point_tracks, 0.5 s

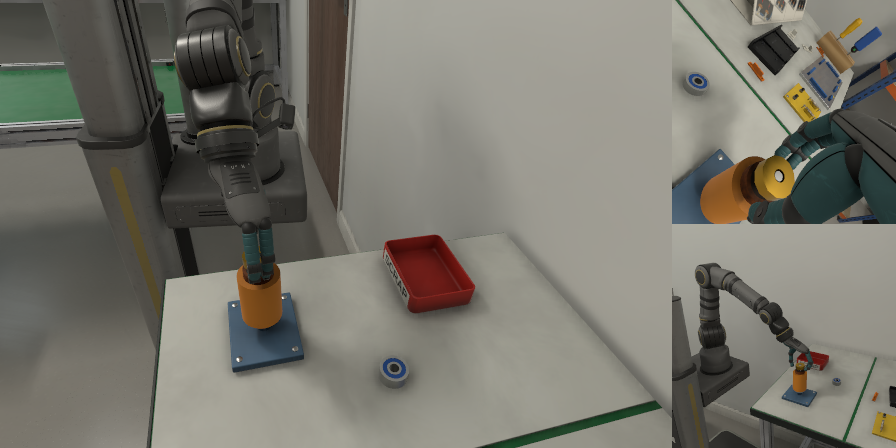R -93 37 485, -5 78 62, 33 60 -73, 42, tips 12 12 105, 18 67 105, 4 66 105. Camera 467, 4 -79 -61
0: (247.1, 165.6, 0.410)
1: (250.7, 238.0, 0.507)
2: (260.6, 273.2, 0.462)
3: (0.012, 0.012, 0.105)
4: (0.018, 0.067, 0.105)
5: (0.004, 0.066, 0.105)

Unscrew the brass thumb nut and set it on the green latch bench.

0: (248.3, 164.2, 0.409)
1: (273.7, 240.6, 0.504)
2: (238.0, 270.1, 0.462)
3: (0.013, 0.012, 0.105)
